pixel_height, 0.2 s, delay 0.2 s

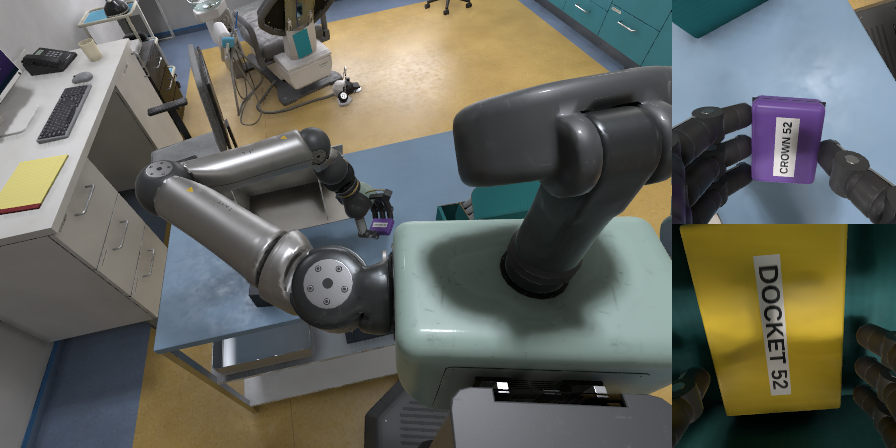R 314 850 635, -1 100 0, -99 -1 -11, 99, tips 0 -60 145, 23 56 147, 0 56 147, -23 56 146. L 12 756 581, 41 91 -2, -38 15 -91, 41, tips 0 30 145, 23 -28 146, 0 -28 147, -23 -28 146. Base. Camera 893, -10 78 61, 99 13 0

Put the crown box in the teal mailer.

R484219048500500500501t500500500i500501500m500502500r500502500 L377223137500500500486t500491498i500506499m500505499r500506499 B500500500
